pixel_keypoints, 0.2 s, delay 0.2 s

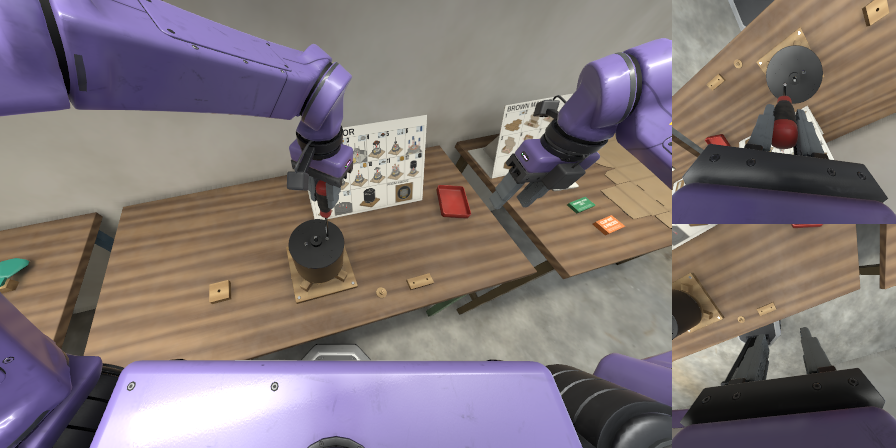R 340 -48 454, 0 55 84, 100 -6 4, 46. L -23 -55 472, 1 54 84, -87 -40 27, 29. Base. Head 0 57. Camera 718, 0 -54 -84

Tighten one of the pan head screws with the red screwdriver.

R723386500 L484394524484461511492466528 B500500500 E500499
